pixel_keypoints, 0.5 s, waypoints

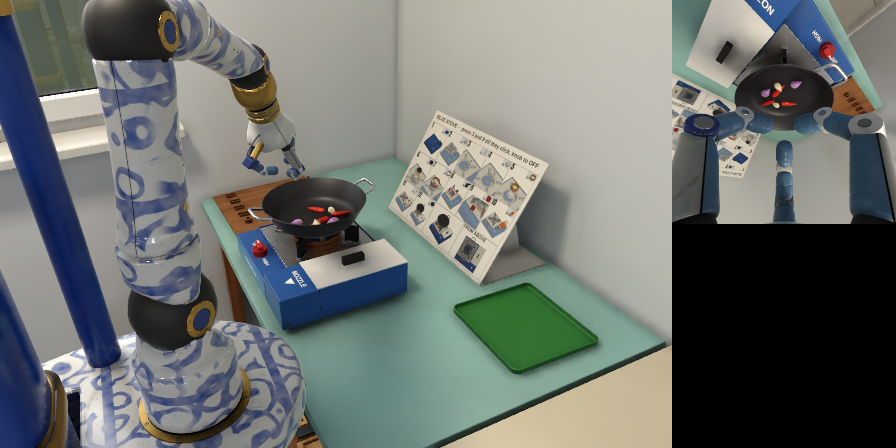R -101 -108 1085, 18 60 78, -66 -52 55, 25, tips 0 -21 133, 18 10 132, -18 11 132. Base. Camera 738, -5 -87 -50

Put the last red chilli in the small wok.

done
